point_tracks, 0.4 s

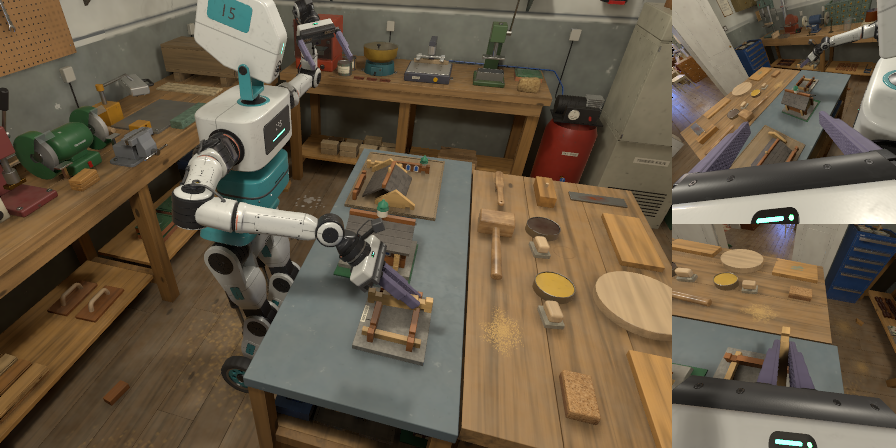R 179 174 976, 74 62 24, -23 57 -79, 15. L -16 -565 1454, 40 86 -32, -91 33 -25, 128. Base. Camera 881, 1 -81 -59
0: (374.9, 267.1, 0.948)
1: (412.8, 292.7, 0.990)
2: (411.5, 303.5, 0.962)
10: (317.2, 34.8, 1.493)
11: (310.6, 64.5, 1.435)
12: (349.7, 54.8, 1.473)
base: (0.000, 0.000, 0.000)

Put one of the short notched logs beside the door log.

0: (372.6, 272.7, 0.960)
1: (410.0, 300.6, 0.995)
2: (409.0, 306.8, 0.979)
